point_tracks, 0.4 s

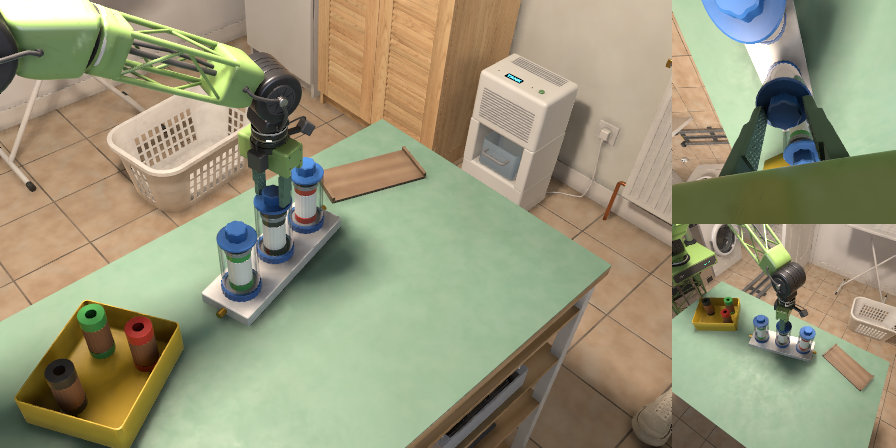R -119 -51 1306, -3 72 69, 81 42 -41, 48. Base. Camera 1054, 3 -72 -69
0: (269.3, 145.1, 1.223)
1: (257.9, 188.8, 1.320)
2: (285.8, 203.5, 1.292)
base: (0.000, 0.000, 0.000)

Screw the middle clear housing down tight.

0: (269.3, 144.8, 1.222)
1: (253.7, 195.8, 1.304)
2: (289.8, 195.8, 1.307)
